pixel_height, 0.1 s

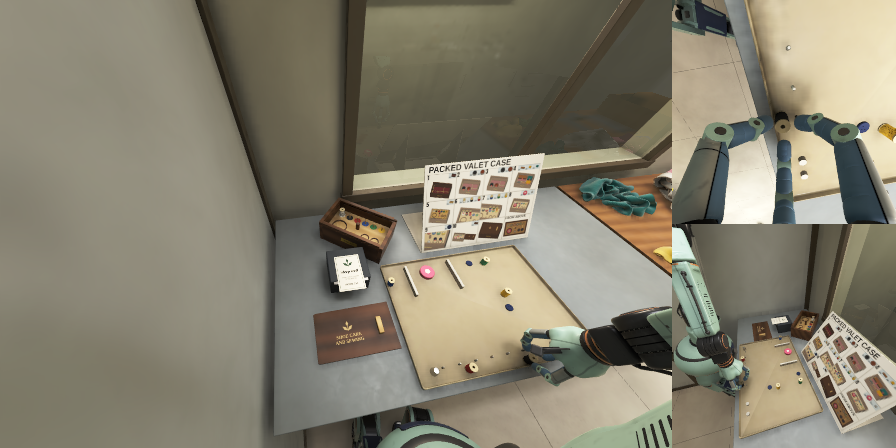R 488 617 118, -1 100 9, 49 -7 87, 29, tips 0 -23 146, 19 11 146, -19 11 147. Base. Camera 665, 0 75 66, 100 0 0

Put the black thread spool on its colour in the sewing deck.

R534357034500500500502t500499500i501501500m499501500 B500500500
